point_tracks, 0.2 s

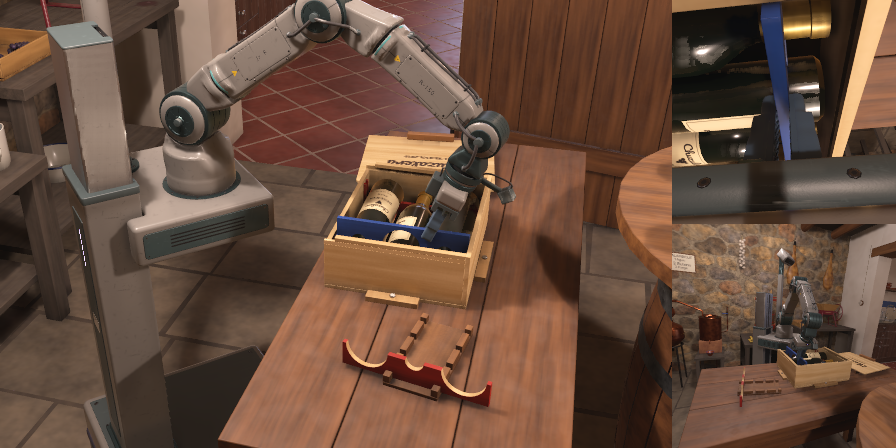R 175 15 1546, -37 75 54, -27 47 -84, 8. Base. Camera 913, 0 -86 -50
0: (457.5, 180.7, 1.480)
1: (429.9, 227.3, 1.557)
2: (427.3, 234.5, 1.534)
base: (0.000, 0.000, 0.000)

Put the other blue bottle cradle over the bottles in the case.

0: (457.0, 181.5, 1.479)
1: (429.5, 228.9, 1.554)
2: (427.6, 234.2, 1.537)
